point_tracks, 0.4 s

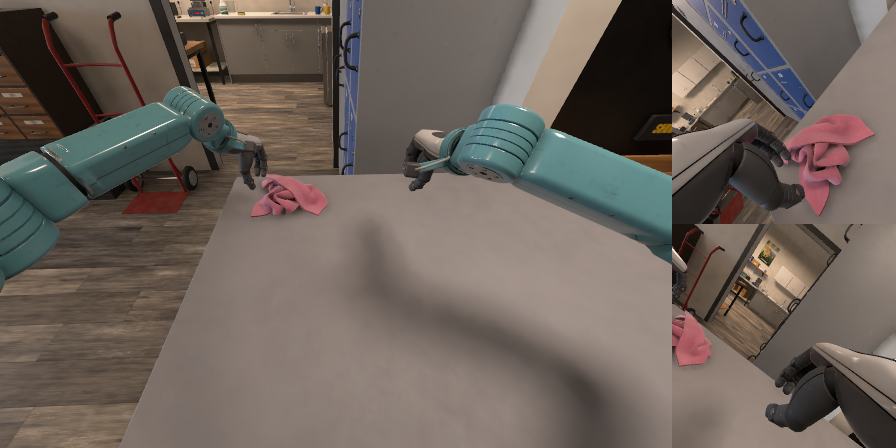R 151 -93 518, -10 46 88, 0 -89 46, 25, tips 15 27 124, 21 67 126, 5 67 125. L -193 -112 635, 1 70 71, -19 70 -69, 37, tips 15 -21 124, 21 -73 126, 4 -74 125. Base. Head 0 43. Camera 1284, 0 -73 -68
0: (438.6, 128.6, 0.412)
1: (412.9, 185.1, 0.508)
2: (409.8, 166.8, 0.529)
3: (0.015, 0.027, 0.124)
4: (0.021, 0.067, 0.126)
5: (0.005, 0.067, 0.125)
10: (242.4, 129.5, 0.550)
11: (250.6, 184.0, 0.616)
12: (260.1, 170.2, 0.655)
13: (0.015, -0.021, 0.124)
14: (0.021, -0.073, 0.126)
15: (0.004, -0.074, 0.125)
base: (0.000, 0.000, 0.000)
head: (0.000, 0.749)

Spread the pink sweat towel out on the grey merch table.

0: (438.5, 128.4, 0.412)
1: (412.8, 184.9, 0.508)
2: (409.8, 166.7, 0.529)
10: (243.9, 126.2, 0.550)
11: (253.0, 181.0, 0.616)
12: (260.3, 167.2, 0.656)
14: (0.021, -0.072, 0.125)
